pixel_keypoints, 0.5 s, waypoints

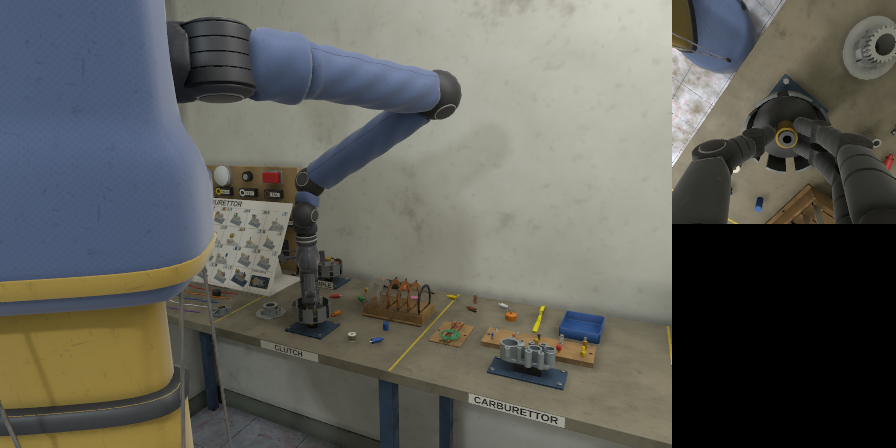R -75 230 1448, 5 97 23, -8 -23 97, 22, tips 0 -23 177, 15 22 179, -15 23 178. Base. Camera 632, -4 -97 -22

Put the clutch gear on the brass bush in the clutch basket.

R471555501474618497474607503t500495500i500505500m500503500 B500500500
